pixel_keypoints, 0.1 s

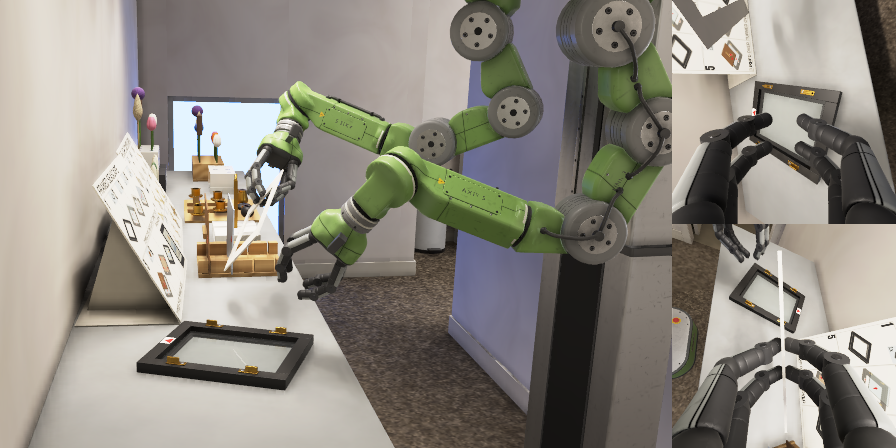R -145 -56 1476, -27 81 -51, -87 -44 -24, 0, tips 18 -7 145, 18 6 146, -18 6 145, -18 -7 145. L -65 92 1238, -63 65 42, 75 65 13, 26, tips 18 21 146, 18 -21 146, -18 -21 146, -18 21 147. Base. Camera 510, 4 -97 -23

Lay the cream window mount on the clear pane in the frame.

R445406485429469472421461473t500522487i500468478m500468479r500533478 L506466505467536516446505510i500500500m500500500r500500500 B500500500
